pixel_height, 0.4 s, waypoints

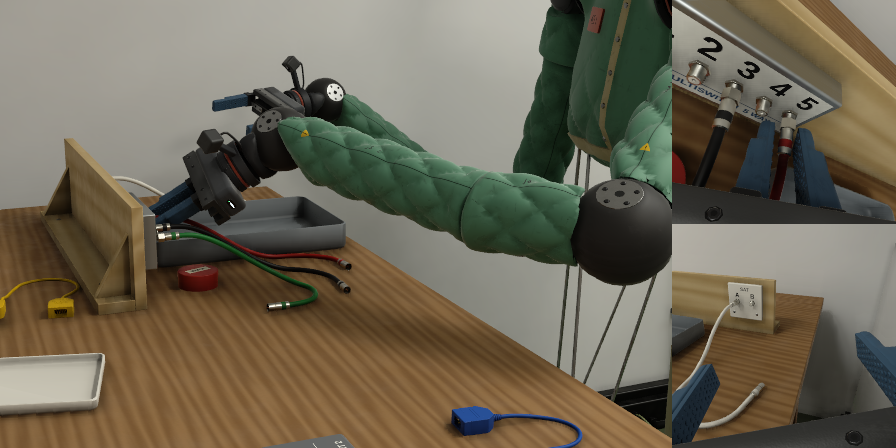R -187 317 1986, -80 7 -60, -59 -27 76, 110. L -249 372 1439, -85 53 -6, -34 -45 83, 17. Camera 452, 0 25 97, 100 0 0

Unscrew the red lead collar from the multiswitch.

R234117135 L154218080399500458500
